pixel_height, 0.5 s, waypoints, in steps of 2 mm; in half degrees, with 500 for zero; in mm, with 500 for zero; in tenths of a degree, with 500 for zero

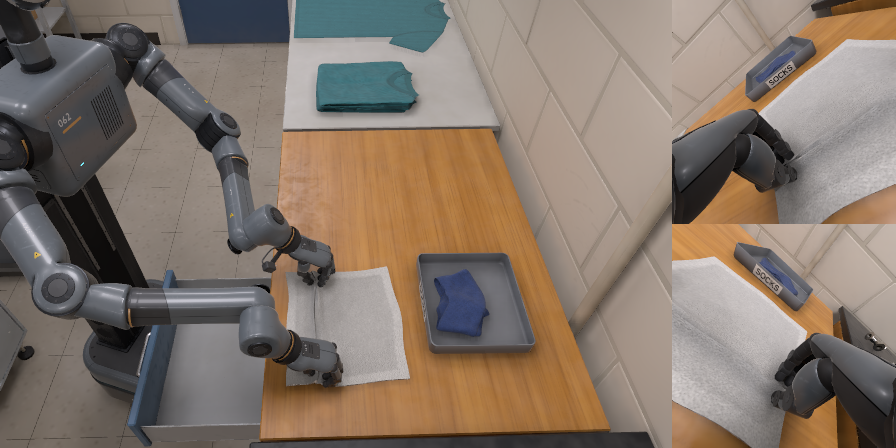R -34 987 483, 0 100 0, 100 0 6, 13, tips 16 30 123, 25 59 125, 6 60 124, -14 60 121. L -45 986 719, 1 100 -1, -100 1 -7, 9, tips 16 -29 124, 24 -54 126, 6 -55 125, -13 -56 121. Base. Camera 1855, 0 74 68, 100 0 0

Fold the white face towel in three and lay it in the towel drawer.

R318371432500500501487t500503500i499490499m500492500r500491500 L316280433501500501491t502479494i499513495m500507498r501508500 B500500500
